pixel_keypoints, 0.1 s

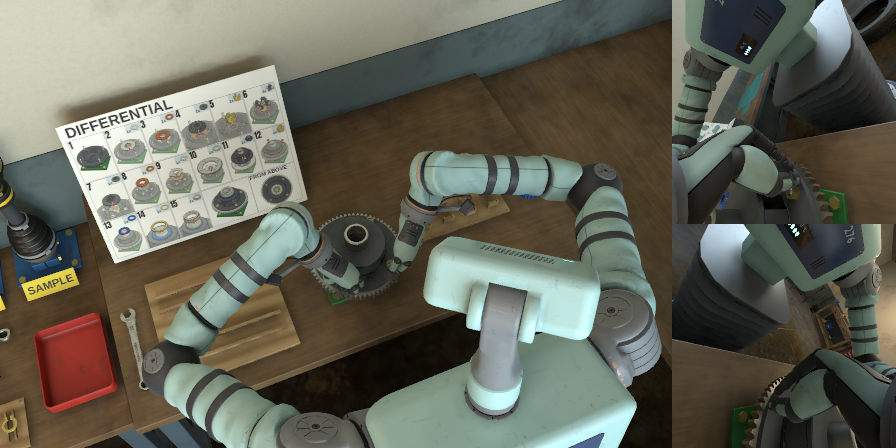R 118 75 1225, -15 46 88, -40 78 -48, 0, tips 13 30 104, 13 48 105, 5 37 63. L 18 118 1201, 9 38 92, -91 -34 23, 0, tips 13 -31 104, 14 -48 105, 6 -36 63. Base. Camera 1180, -1 -52 -85

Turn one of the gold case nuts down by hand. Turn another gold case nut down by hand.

R577506506t500500500i500500500m500500500 L497554505498582505508588505t499501500i500500500m500500500 B500500500
